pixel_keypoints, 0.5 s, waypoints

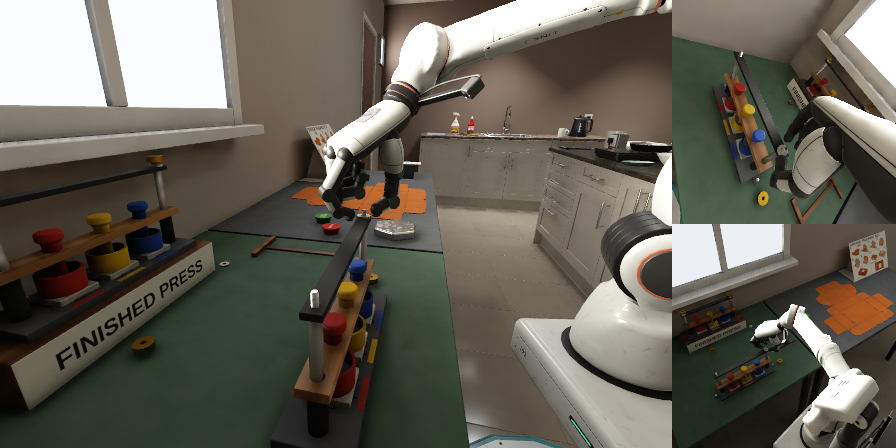R 45 -9 552, 0 95 33, -90 14 -41, 16, tips 24 41 155, 24 94 157, 9 62 103, -14 58 87, -31 56 79. Base. Camera 337, 0 -95 -33

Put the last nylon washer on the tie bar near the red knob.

R518348495524458492507460499t500502500i500497500m500500503r500500505l501500504
